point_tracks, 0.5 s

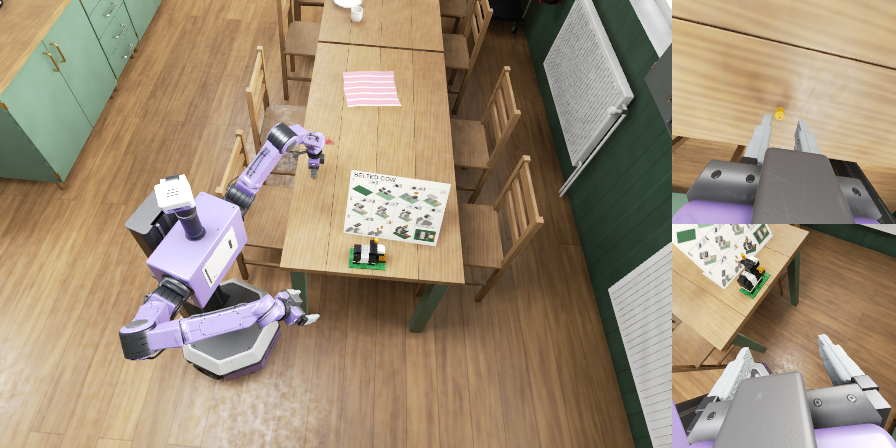R -101 267 1421, 48 10 87, 61 68 -41, 94. L -103 -250 2095, -4 55 83, -7 83 -55, 35. Base. Camera 2431, 4 -55 -84
0: (282.4, 307.6, 1.317)
1: (293.9, 292.0, 1.445)
2: (314.2, 318.4, 1.398)
10: (313.5, 153.8, 1.996)
11: (313.0, 175.3, 2.080)
12: (314.0, 166.5, 2.111)
base: (0.000, 0.000, 0.000)

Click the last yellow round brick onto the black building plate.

0: (282.4, 307.9, 1.316)
1: (294.0, 292.2, 1.444)
2: (314.3, 318.6, 1.397)
10: (313.1, 154.0, 2.005)
11: (312.6, 175.2, 2.090)
12: (313.7, 166.4, 2.121)
